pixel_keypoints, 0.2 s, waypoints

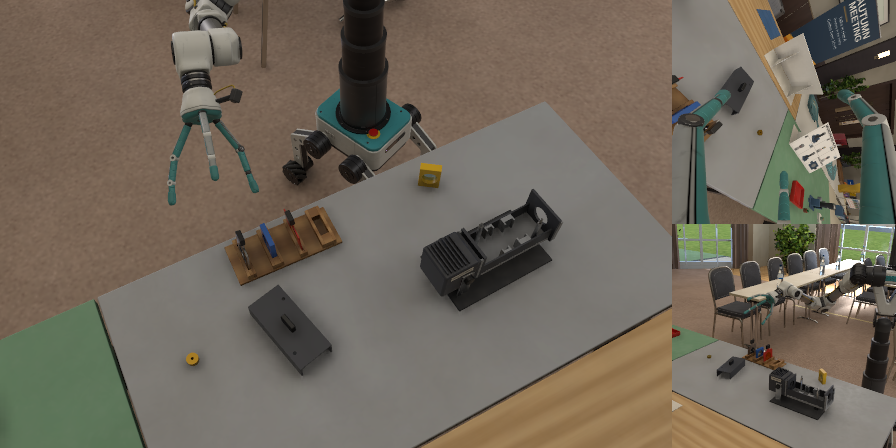R -240 -70 1227, 19 97 -15, -73 4 -68, 175, tips 0 -96 200, 83 48 200, -83 48 200. Base. Camera 1291, -3 -52 -85

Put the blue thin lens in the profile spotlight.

R378363504438435499347463532t500500500i500500500m500500500
